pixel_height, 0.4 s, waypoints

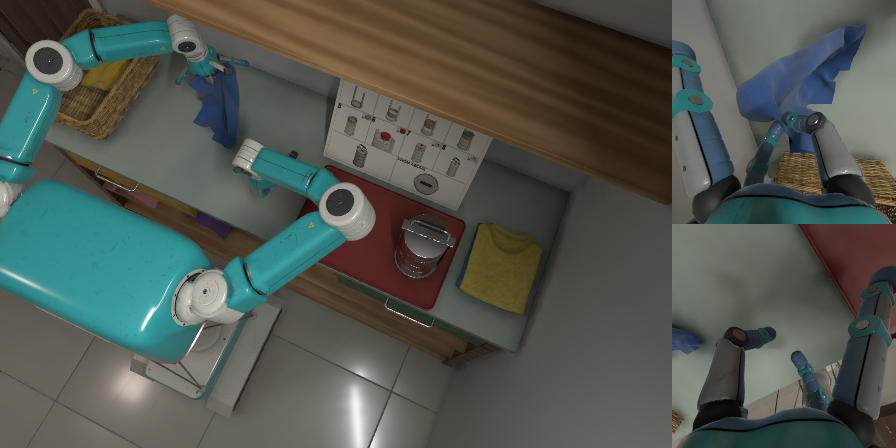R -184 1231 571, 6 98 18, -33 19 -92, 29, tips 0 -21 123, 95 0 109, 0 21 123, -95 0 109. L -342 1152 857, 7 98 19, 24 17 -96, 0, tips 0 6 122, 96 0 108, 0 -8 122, -96 0 109. Base. Camera 1330, 0 94 34, 100 0 0

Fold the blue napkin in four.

R269181100500500500501i501500498m500501500r499500498 L215073162505515502499t500496498i500500500m500506497r500500500
